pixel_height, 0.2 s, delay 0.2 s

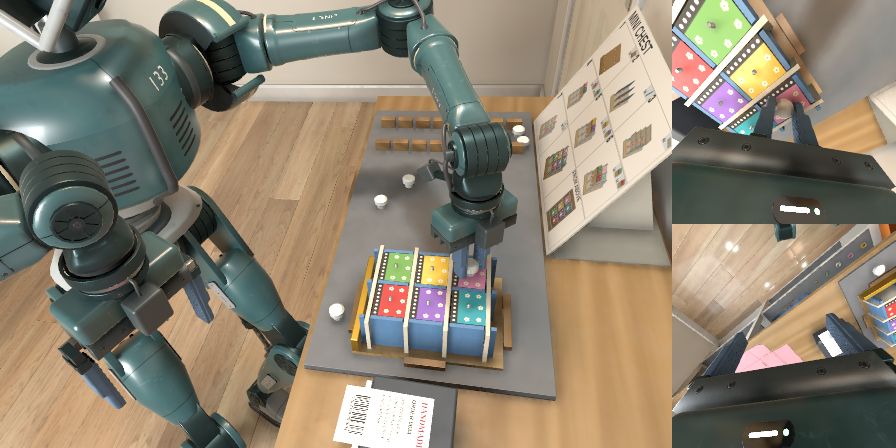R -236 449 312, 0 100 0, 60 0 80, 110. L 132 605 536, 0 100 -1, 90 0 44, 23. Base. Camera 706, -8 68 73, 99 11 0

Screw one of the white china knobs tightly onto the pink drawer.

L469264102500501500515 B500500500
